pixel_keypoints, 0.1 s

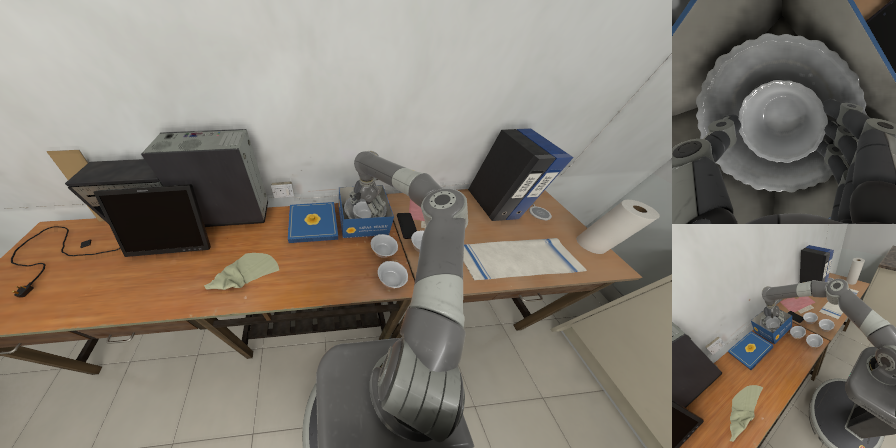R 144 -74 1099, 8 60 80, 76 48 -43, 111, tips 0 -71 176, 30 58 178, 0 63 178, -30 56 179. Base. Head -5 48. Camera 1602, 0 -67 -74

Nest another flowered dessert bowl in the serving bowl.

R529450501519468498538484504t500504500i500499500m500496500r500499500 B500500500
